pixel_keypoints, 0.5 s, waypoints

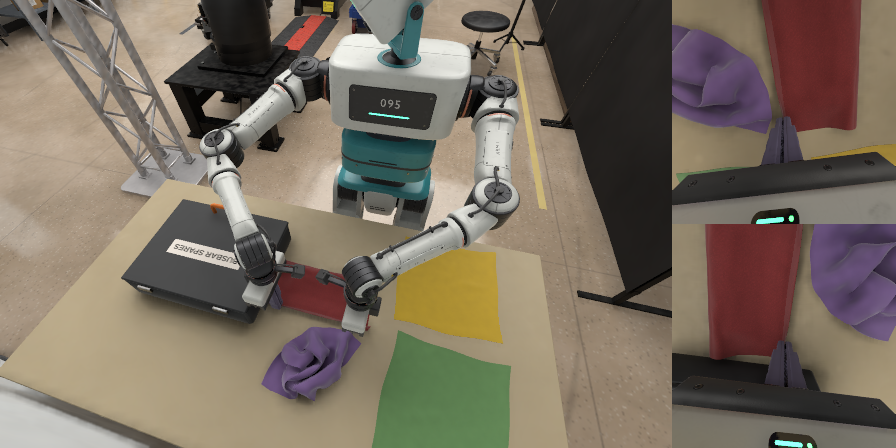R -158 211 801, 2 61 79, -28 77 -58, 2. L 54 255 762, 2 61 79, 27 -77 58, 2. Base. Camera 780, -2 -61 -79

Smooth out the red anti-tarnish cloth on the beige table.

R431586500443606506438627493 L522620500522637507518659493 B500500500
